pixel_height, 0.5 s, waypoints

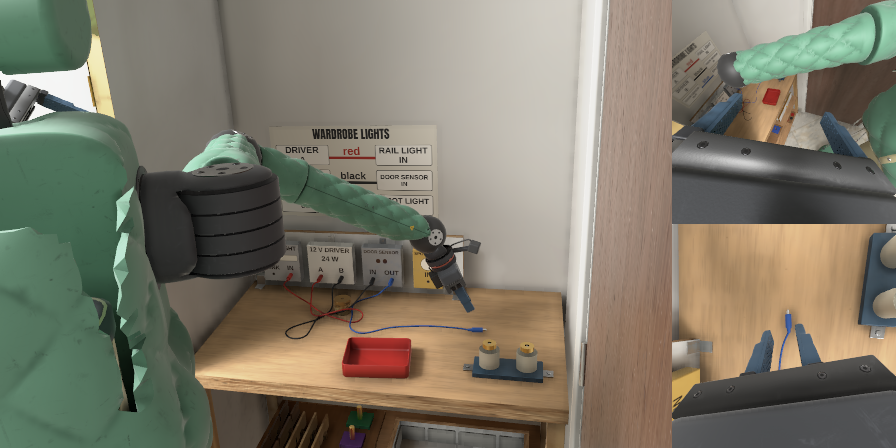R 259 813 1503, 44 90 1, 2 0 -100, 32. L -460 251 1139, 85 50 16, 0 32 -95, 110. Base. Camera 893, -3 36 93, 100 7 0

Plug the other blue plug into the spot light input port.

R467311058500519500500 L071133643500500500500 B500500500
